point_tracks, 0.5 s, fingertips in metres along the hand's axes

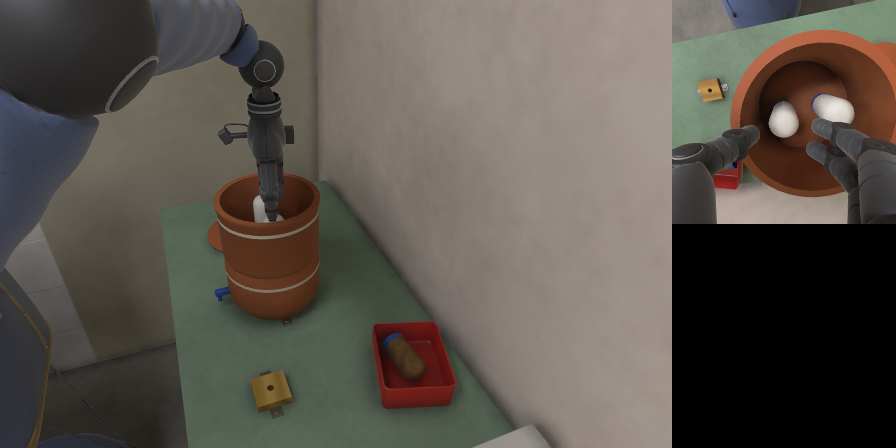R -128 -48 912, -1 83 56, -12 -56 82, 60, tips 0 -41 176, 15 43 178, -15 39 177. Base. Camera 761, 1 -83 -56
0: (266.4, 143.2, 0.845)
1: (270.9, 209.4, 0.880)
2: (270.7, 188.8, 0.945)
3 thumb: (0.000, -0.041, 0.176)
4 index: (0.015, 0.043, 0.178)
5 middle: (-0.015, 0.039, 0.177)
base: (0.000, 0.000, 0.000)

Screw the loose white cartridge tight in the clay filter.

0: (262.9, 133.6, 0.843)
1: (280.6, 198.6, 0.877)
2: (261.2, 185.4, 0.931)
4 index: (0.015, 0.040, 0.178)
5 middle: (-0.015, 0.040, 0.177)
